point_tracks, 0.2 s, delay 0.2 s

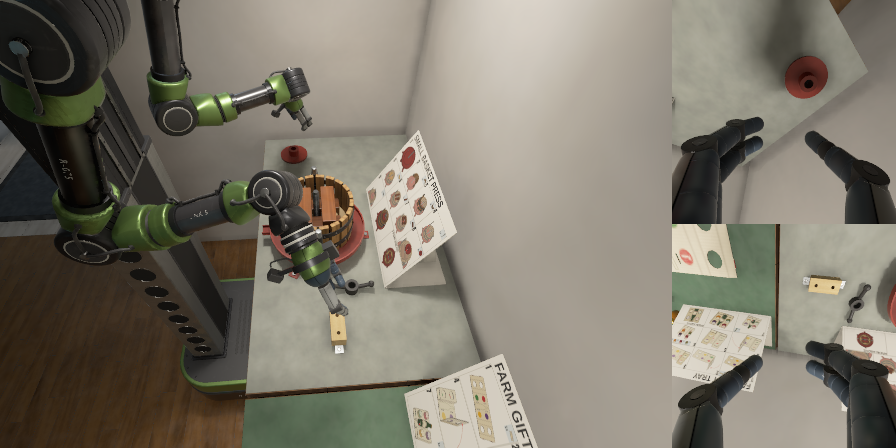R 5 138 671, 40 66 64, -21 -61 76, 46, tips 0 -32 146, 12 32 147, -12 31 146. L -131 -370 1256, 17 37 91, -68 -63 38, 45, tips 0 32 145, 12 -30 147, -12 -30 146. Base. Camera 950, 1 -63 -78
0: (309.6, 257.6, 0.594)
1: (341.3, 308.6, 0.646)
2: (333.8, 281.9, 0.696)
3: (0.000, -0.032, 0.146)
4: (0.012, 0.032, 0.147)
5: (-0.012, 0.031, 0.146)
10: (289.0, 96.5, 1.147)
11: (292.9, 115.4, 1.269)
12: (304.4, 124.7, 1.244)
13: (0.000, 0.032, 0.145)
14: (0.012, -0.030, 0.147)
15: (-0.012, -0.030, 0.146)
base: (0.000, 0.000, 0.000)

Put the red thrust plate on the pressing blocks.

0: (309.7, 257.6, 0.594)
1: (341.3, 308.7, 0.646)
2: (333.8, 281.9, 0.696)
10: (280.7, 104.6, 1.227)
11: (283.3, 122.4, 1.348)
12: (297.5, 127.4, 1.330)
13: (0.000, 0.031, 0.146)
